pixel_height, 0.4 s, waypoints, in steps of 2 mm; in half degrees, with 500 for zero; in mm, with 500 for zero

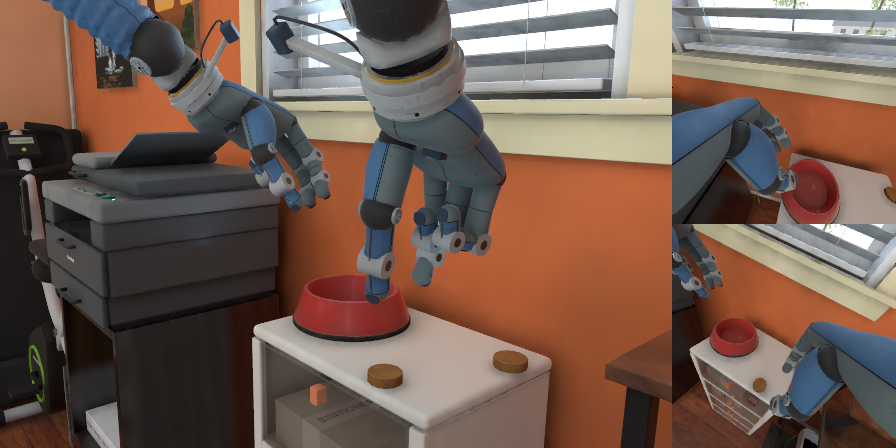R 77 179 636, -16 98 11, 67 2 74, 37, tips 27 30 198, 27 115 200, 11 70 119, -18 65 106. L -53 137 965, 49 84 -21, -38 -1 -93, 52, tips 27 -33 198, 42 -110 200, 11 -112 200, -18 -65 107. Camera 1169, 0 19 98, 100 0 0

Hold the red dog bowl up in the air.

R410306468505498501497t500503500i499500500m500501501r500500500 L340228484491483483489t500490499i499505499m500506499r500500498
